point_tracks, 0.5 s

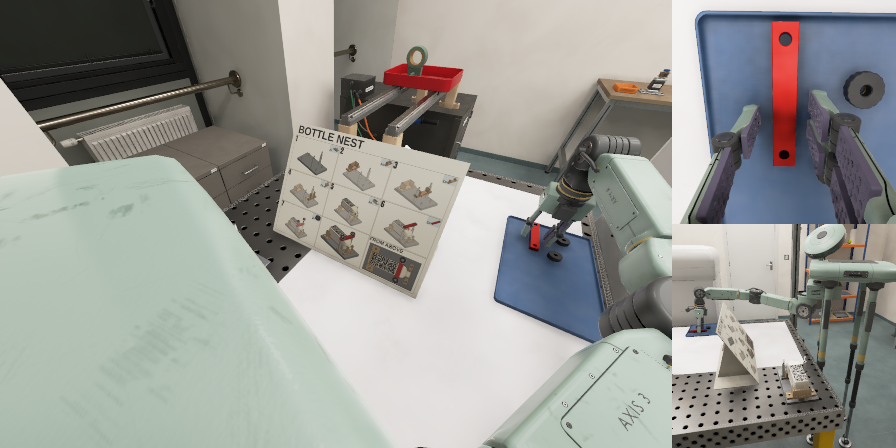R 539 27 667, 7 66 75, 85 35 -39, 40. Base. Head 52 41. Camera 493, 0 -75 -66
0: (564.3, 200.3, 0.577)
1: (523.8, 228.9, 0.679)
2: (550.0, 237.1, 0.656)
base: (0.000, 0.000, 0.000)
head: (0.908, 0.724)

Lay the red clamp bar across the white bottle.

0: (564.5, 200.1, 0.577)
1: (530.2, 230.7, 0.673)
2: (543.7, 234.9, 0.660)
